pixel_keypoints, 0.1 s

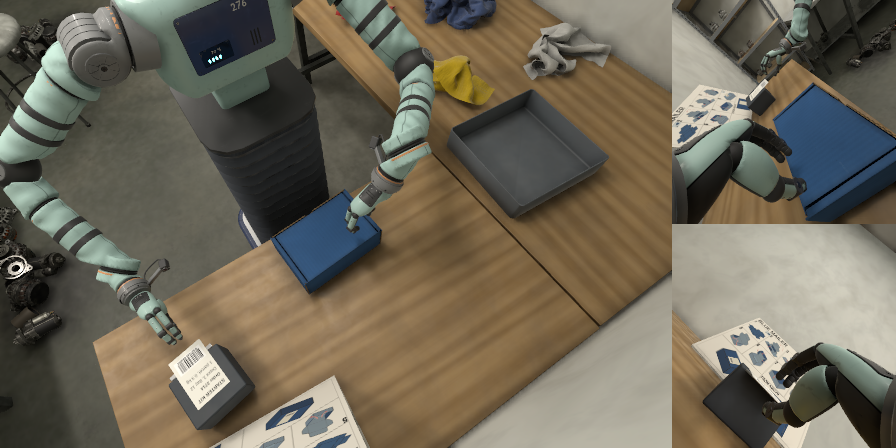R -334 230 786, 59 78 22, 36 0 -93, 30, tips 12 18 104, 18 61 105, 3 61 105. L 57 -12 833, 4 43 90, 74 -62 27, 31, tips 13 -18 105, 18 -61 105, 4 -62 105. Base. Camera 1710, -6 -45 -89

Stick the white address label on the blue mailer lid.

R303611492344670488343679495t500500500i500500500m500499500 L526449500t500500500i500500499m500500500 B500500500
